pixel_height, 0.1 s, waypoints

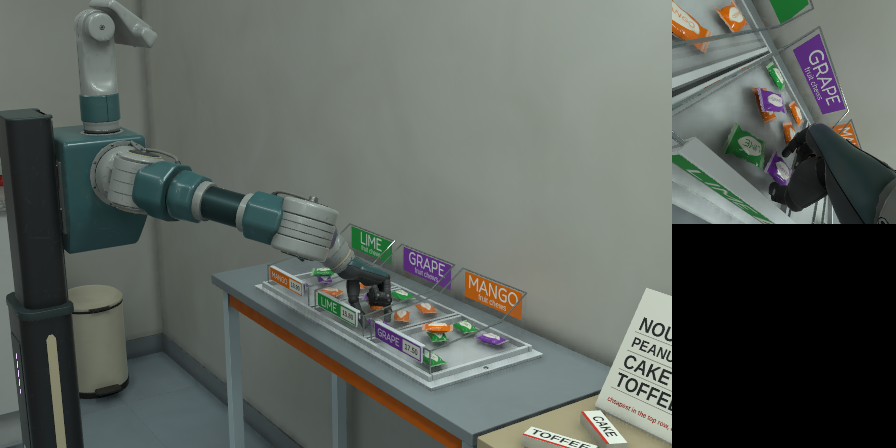R 72 694 1796, 21 92 -33, 84 1 55, 25, tips 15 20 124, 15 76 125, 6 44 67, -10 42 60, -22 40 55. Base. Camera 713, 0 26 97, 100 1 0

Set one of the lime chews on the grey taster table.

R373313030505497505501t500500500i500502501m500500500r500500499l500500500 B500500500
